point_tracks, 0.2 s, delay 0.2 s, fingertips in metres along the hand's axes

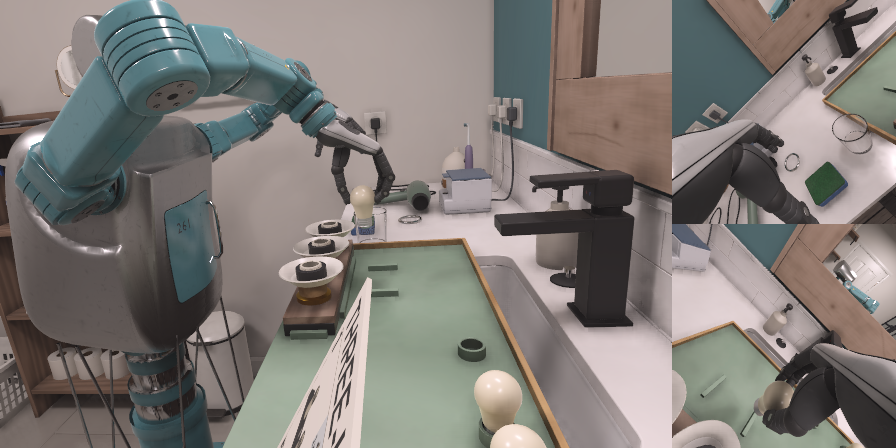R 47 -50 781, 10 96 28, 99 -8 -9, 36, tips 15 20 124, 24 71 125, 7 73 125. L 10 -194 1170, 9 96 28, -99 6 14, 96, tips 15 12 123, 21 -106 124, 4 -106 125. Base. Camera 368, -9 -96 -28
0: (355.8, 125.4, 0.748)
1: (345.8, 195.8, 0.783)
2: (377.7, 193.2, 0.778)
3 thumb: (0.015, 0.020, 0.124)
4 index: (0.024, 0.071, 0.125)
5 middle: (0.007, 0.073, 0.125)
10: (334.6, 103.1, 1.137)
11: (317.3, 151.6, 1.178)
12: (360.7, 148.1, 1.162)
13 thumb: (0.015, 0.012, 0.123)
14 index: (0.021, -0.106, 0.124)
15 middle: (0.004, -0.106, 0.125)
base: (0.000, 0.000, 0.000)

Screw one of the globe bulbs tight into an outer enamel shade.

0: (330.6, 122.5, 0.832)
1: (326.2, 186.3, 0.863)
2: (347.1, 183.6, 0.869)
3 thumb: (0.017, 0.036, 0.121)
4 index: (0.023, 0.062, 0.123)
5 middle: (0.006, 0.065, 0.123)
10: (334.5, 103.0, 1.137)
11: (317.3, 151.5, 1.178)
12: (360.7, 148.0, 1.162)
